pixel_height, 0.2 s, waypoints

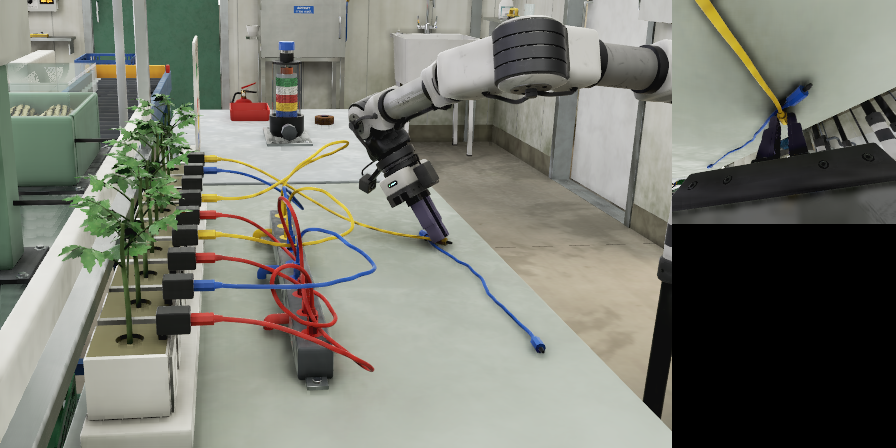R 176 410 1319, 50 82 -27, 47 0 88, 11. Base. Camera 432, 0 29 96, 100 -2 0

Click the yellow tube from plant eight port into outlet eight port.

R437227030500500500489
